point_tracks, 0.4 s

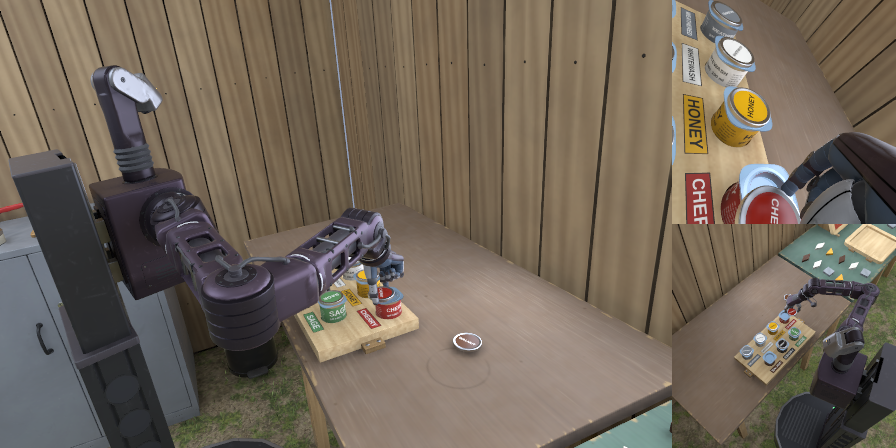R 90 134 886, 12 93 36, 41 -37 83, 34, tips 12 7 104, 12 71 105, 5 37 60, -8 34 53, -18 34 48. Base. Camera 1374, -12 -92 -36
0: (374.8, 235.0, 0.844)
1: (375.3, 296.6, 0.864)
2: (384.0, 283.3, 0.909)
3: (0.012, 0.007, 0.104)
4: (0.012, 0.071, 0.105)
5: (0.005, 0.037, 0.060)
6: (-0.008, 0.034, 0.053)
7: (-0.018, 0.034, 0.048)
base: (0.000, 0.000, 0.000)

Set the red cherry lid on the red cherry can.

0: (380.4, 231.0, 0.878)
1: (381.3, 289.7, 0.900)
2: (388.8, 278.0, 0.942)
3: (0.012, 0.010, 0.104)
4: (0.012, 0.068, 0.105)
6: (-0.008, 0.034, 0.054)
7: (-0.018, 0.033, 0.048)
